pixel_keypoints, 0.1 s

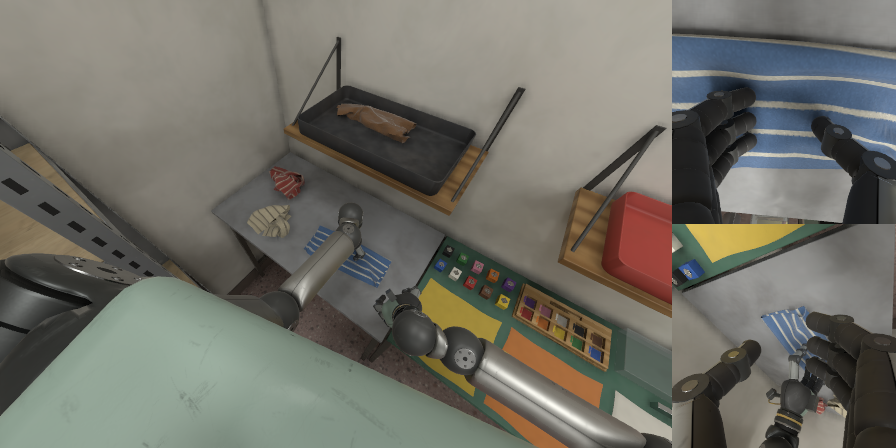R 168 208 672, 11 5 99, -80 60 6, 40, tips 0 -30 145, 23 27 147, 0 28 146, -23 28 147. L 44 111 916, 0 59 81, 86 42 -30, 49, tips 0 34 145, 23 -33 146, 0 -32 146, -23 -32 147. Base. Head 23 54. Camera 829, 0 -58 -81

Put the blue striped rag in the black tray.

R566631500569600500549621500t500499499i500500500m500501500r500500500 L512516501517548504505538498t500490500i500510500m500510500r500510500 B500500500 E499500
